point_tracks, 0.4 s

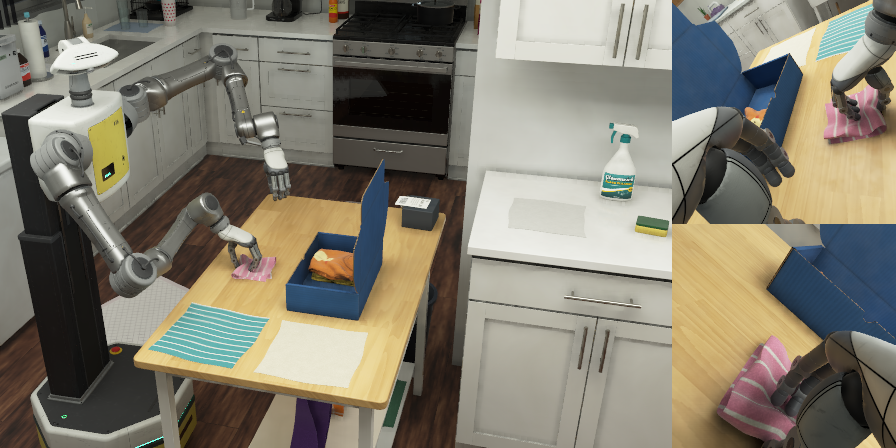R -290 128 2475, 3 90 45, 99 2 -10, 31, tips 14 25 135, 25 73 136, 6 72 136, -11 73 131. L -205 -103 2588, 0 89 45, -39 -42 82, 40, tips 14 -23 134, 25 -79 135, 7 -79 135, -11 -79 131. Base. Camera 1245, 0 -89 -45
0: (241.2, 229.5, 2.421)
1: (236.4, 262.8, 2.477)
2: (252.1, 263.2, 2.472)
3: (0.014, 0.025, 0.135)
4: (0.025, 0.073, 0.136)
5: (0.006, 0.072, 0.136)
6: (-0.011, 0.073, 0.131)
10: (272.2, 158.7, 2.534)
11: (270.8, 188.7, 2.612)
12: (276.6, 195.5, 2.564)
13: (0.014, -0.023, 0.134)
14: (0.025, -0.079, 0.135)
15: (0.007, -0.079, 0.135)
16: (-0.011, -0.079, 0.131)
base: (0.000, 0.000, 0.000)

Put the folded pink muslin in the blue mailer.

0: (243.7, 230.0, 2.422)
1: (241.5, 263.4, 2.477)
2: (251.7, 263.7, 2.473)
3: (0.016, 0.035, 0.135)
4: (0.025, 0.063, 0.136)
5: (0.006, 0.064, 0.135)
6: (-0.011, 0.065, 0.131)
10: (272.3, 158.7, 2.534)
11: (270.9, 188.8, 2.612)
12: (276.7, 195.6, 2.564)
16: (-0.011, -0.078, 0.131)
